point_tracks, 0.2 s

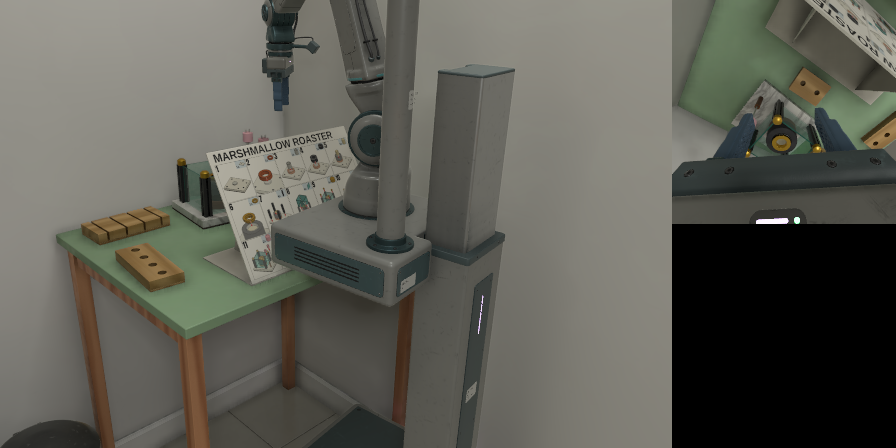R -141 -314 1578, -1 93 37, -13 37 -92, 70. Base. Camera 617, 2 -93 -37
0: (279.4, 54.7, 1.533)
1: (284.1, 99.2, 1.620)
2: (276.9, 105.6, 1.537)
base: (0.000, 0.000, 0.000)

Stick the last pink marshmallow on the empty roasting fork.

0: (283.1, 55.5, 1.521)
1: (286.8, 100.3, 1.607)
2: (279.7, 106.7, 1.524)
